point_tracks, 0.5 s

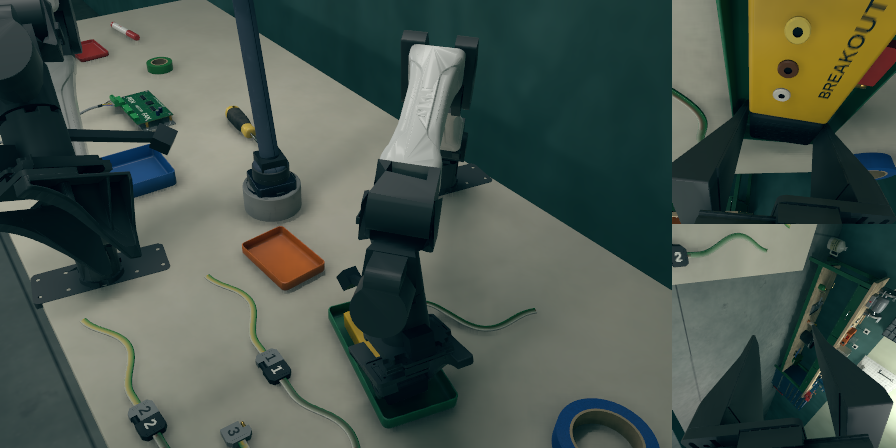R -211 30 615, 34 93 -13, 72 -35 -61, 52. L 81 194 789, 18 92 35, 93 -27 24, 63. Camera 654, 1 -79 -61
0: (80.2, 140.9, 0.630)
1: (98.0, 265.9, 0.636)
2: (135.9, 242.3, 0.593)
10: (385.4, 294.0, 0.748)
11: (430.2, 368.5, 0.799)
12: (369.7, 390.5, 0.780)

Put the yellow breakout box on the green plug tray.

0: (80.2, 140.9, 0.630)
1: (98.1, 265.8, 0.636)
2: (136.0, 242.2, 0.593)
10: (391.5, 239.8, 0.727)
11: (435.5, 328.1, 0.765)
12: (372.7, 346.5, 0.740)
